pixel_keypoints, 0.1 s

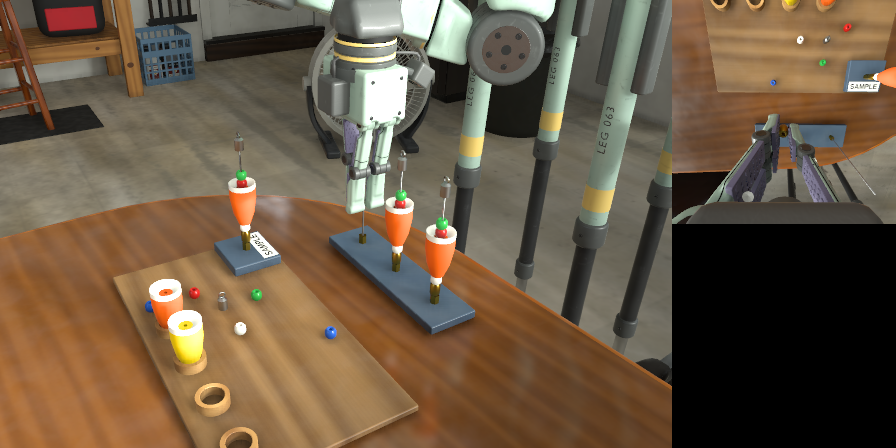R 27 -37 717, -2 87 48, -51 -42 75, 11. Base. Camera 1258, 1 -87 -49

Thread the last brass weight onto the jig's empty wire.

R528247549531404549519393543
